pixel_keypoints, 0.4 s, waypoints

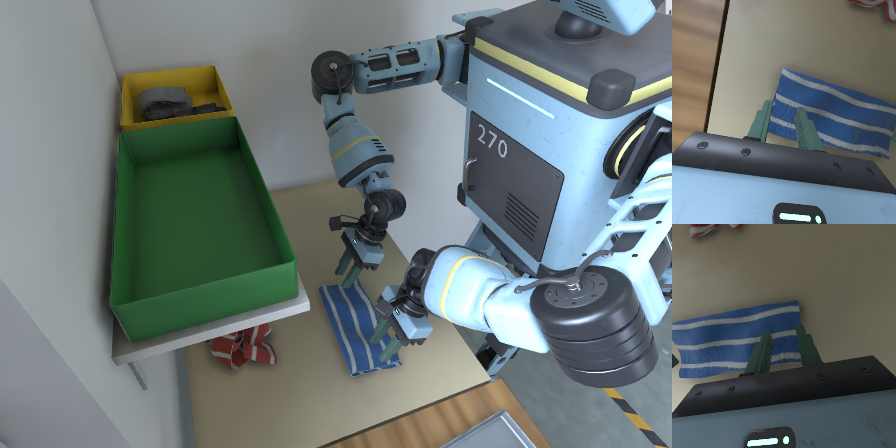R 19 125 957, -41 78 46, -35 -61 71, 33. L 91 248 816, -40 79 47, -37 -61 70, 32. Base. Camera 1553, 1 -76 -65

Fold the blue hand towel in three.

R528533535511602528504580530 L563637532531677534540709535 B500500500
